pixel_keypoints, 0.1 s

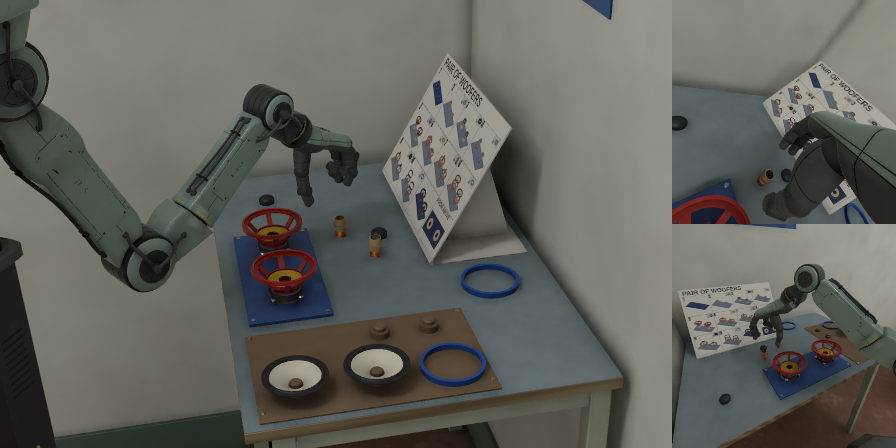R -20 -72 1996, 11 84 53, 70 -45 56, 75, tips 19 10 149, 31 103 150, 8 105 150, -13 49 80. Base. Camera 999, -5 -88 -48

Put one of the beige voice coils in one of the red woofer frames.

R494369510486462510513440506t500510500i500489500m500489500r500500500 B500500500
